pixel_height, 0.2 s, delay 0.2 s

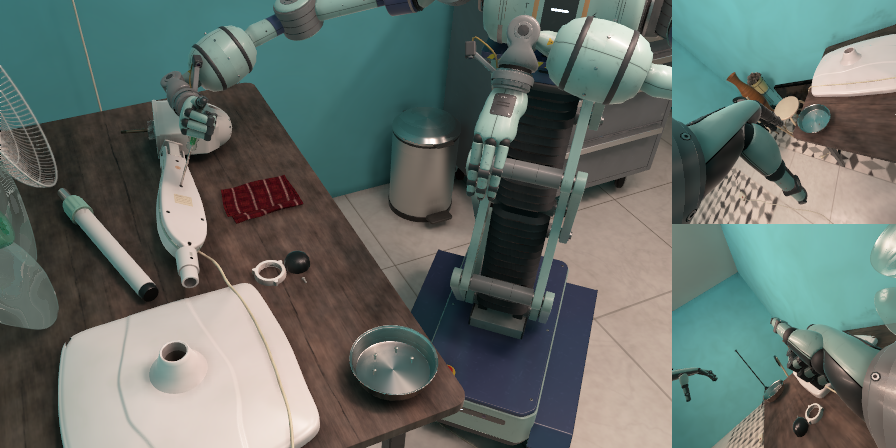R -216 749 1194, 87 16 -46, -41 -28 -87, 0, tips 69 93 80, 22 40 61, 5 39 59, -12 36 54. L 241 684 959, 0 100 0, 37 0 93, 96, tips 15 12 123, 21 -106 124, 4 -106 125, -13 -107 122. Camera 982, 0 64 77, 100 0 0

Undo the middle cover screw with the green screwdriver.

R230127228508477500500t495503500i500504496m500505494r499504495 L481170298500500500500
